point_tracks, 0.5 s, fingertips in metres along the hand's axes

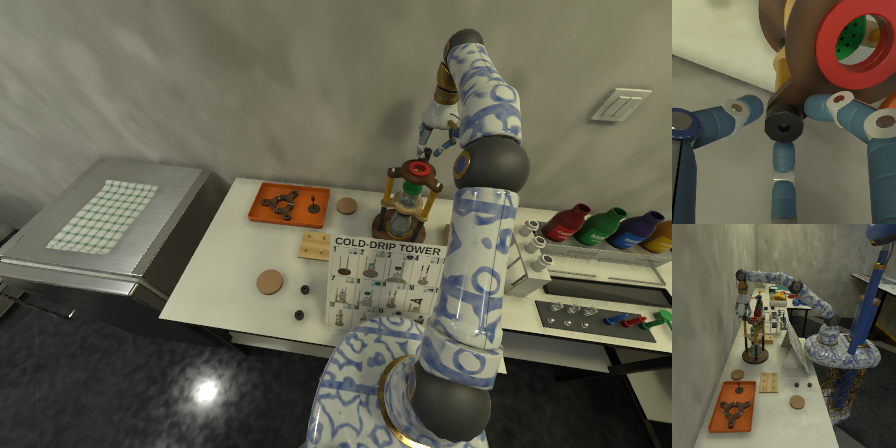R 264 -212 729, 0 60 80, -96 -21 16, 35, tips 0 -26 146, 23 13 146, -22 13 146. Base. Head 8 53. Camera 776, 0 -60 -80
0: (440.5, 109.8, 0.633)
1: (436.3, 151.1, 0.724)
2: (416.8, 147.9, 0.733)
3 thumb: (0.000, -0.026, 0.146)
4 index: (0.023, 0.013, 0.146)
5 middle: (-0.022, 0.013, 0.146)
base: (0.000, 0.000, 0.000)
head: (0.140, 0.927)

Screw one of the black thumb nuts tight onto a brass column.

0: (440.5, 109.6, 0.633)
1: (430.7, 145.7, 0.740)
2: (422.2, 153.4, 0.718)
3 thumb: (0.000, -0.022, 0.146)
4 index: (0.020, 0.012, 0.146)
5 middle: (-0.018, 0.011, 0.146)
